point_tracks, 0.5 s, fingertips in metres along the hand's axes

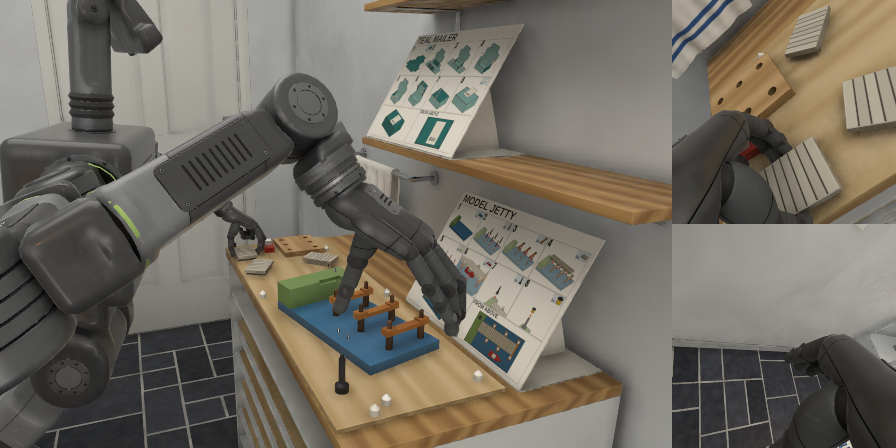R 62 89 564, 0 96 27, 97 7 -24, 96, tips 15 -12 123, 21 106 124, 4 106 125, -13 107 122, -28 104 102. L -268 81 1601, 0 96 27, -95 9 -30, 57, tips 15 -8 125, 23 -79 126, 6 -80 125, -10 -40 66, -21 -39 60. Base. Camera 1295, 0 -96 -27
0: (397.6, 196.7, 0.531)
1: (340.4, 302.2, 0.578)
2: (450.2, 313.9, 0.550)
3 thumb: (0.015, -0.012, 0.123)
4 index: (0.021, 0.106, 0.124)
5 middle: (0.004, 0.106, 0.125)
6 ring: (-0.013, 0.107, 0.122)
7 little: (-0.028, 0.104, 0.102)
10: (243.4, 211.1, 1.568)
11: (232.4, 251.4, 1.589)
12: (258.2, 248.7, 1.613)
13 thumb: (0.015, -0.008, 0.125)
14 index: (0.023, -0.079, 0.126)
15 middle: (0.006, -0.080, 0.125)
16 ring: (-0.010, -0.040, 0.066)
17 little: (-0.021, -0.039, 0.060)
base: (0.000, 0.000, 0.000)

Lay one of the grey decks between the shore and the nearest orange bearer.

0: (397.5, 196.5, 0.531)
1: (340.2, 301.9, 0.578)
2: (449.9, 313.7, 0.550)
10: (248.5, 202.8, 1.532)
11: (240.3, 243.7, 1.556)
12: (260.1, 241.7, 1.575)
13 thumb: (0.016, -0.029, 0.122)
14 index: (0.023, -0.070, 0.124)
15 middle: (0.006, -0.068, 0.123)
16 ring: (-0.010, -0.040, 0.061)
17 little: (-0.020, -0.041, 0.055)
